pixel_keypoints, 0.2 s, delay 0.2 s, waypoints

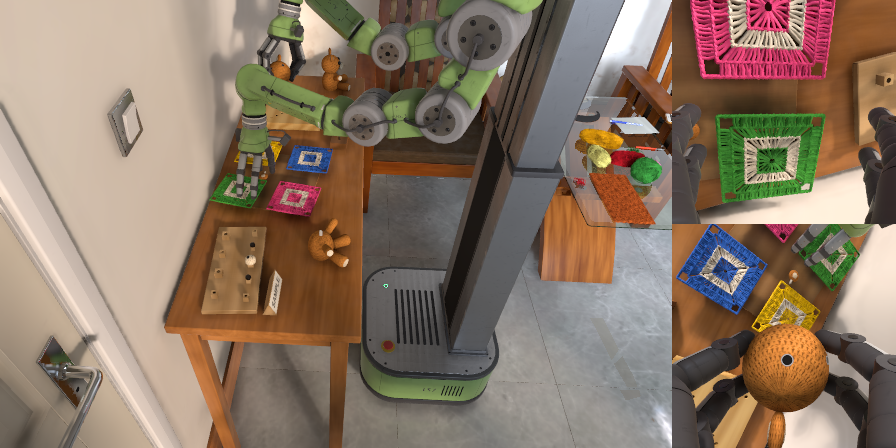R -157 -412 1304, -21 90 39, -84 4 -54, 43, tips 20 -28 145, 18 30 145, -18 32 145, -18 -30 145. L -208 -116 1243, -5 84 54, -20 52 -83, 126, tips 19 74 147, 18 -74 147, -18 -74 146, -18 74 147. Base. Camera 1643, 2 -72 -70

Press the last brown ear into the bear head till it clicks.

R450207500451277497435274503t498542479i501441463m501440455r501558458 L420373505411455508429420502t500499500i500500500m500501500r500499500 B500500500
